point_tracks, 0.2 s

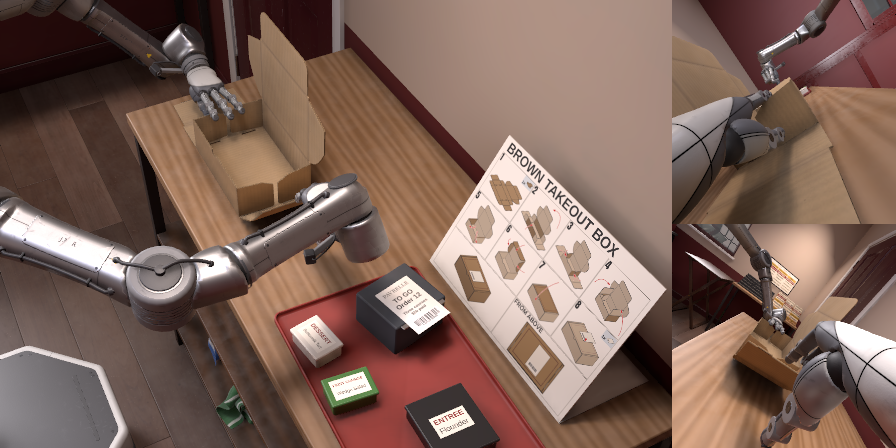R -49 -2 1732, -19 34 92, -37 -89 26, 61, tips 10 -2 135, 16 104 137, 7 47 79, -11 44 70. L -282 -219 2132, 24 95 19, -41 -8 91, 60, tips 26 -88 116, 37 -158 100, 6 -170 105, -25 -159 101. Base. Camera 1333, -1 -71 -70
0: (319.6, 198.1, 1.622)
1: (316.7, 241.3, 1.722)
2: (300.8, 202.5, 1.743)
3: (0.010, -0.002, 0.135)
4: (0.016, 0.104, 0.137)
5: (0.007, 0.047, 0.079)
6: (-0.011, 0.044, 0.070)
10: (198.9, 76.7, 2.109)
11: (207.6, 128.1, 2.168)
12: (217.8, 127.7, 2.096)
13: (0.026, -0.088, 0.116)
14: (0.037, -0.158, 0.100)
15: (0.006, -0.170, 0.105)
16: (-0.025, -0.159, 0.101)
base: (0.000, 0.000, 0.000)

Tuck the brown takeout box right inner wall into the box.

0: (319.6, 205.4, 1.636)
1: (316.6, 247.1, 1.737)
2: (301.0, 208.8, 1.757)
3: (0.010, -0.003, 0.133)
4: (0.016, 0.105, 0.135)
5: (0.007, 0.047, 0.081)
6: (-0.010, 0.044, 0.072)
10: (199.7, 79.1, 2.112)
11: (207.5, 130.2, 2.172)
12: (217.8, 130.6, 2.102)
14: (0.038, -0.154, 0.105)
16: (-0.028, -0.153, 0.108)
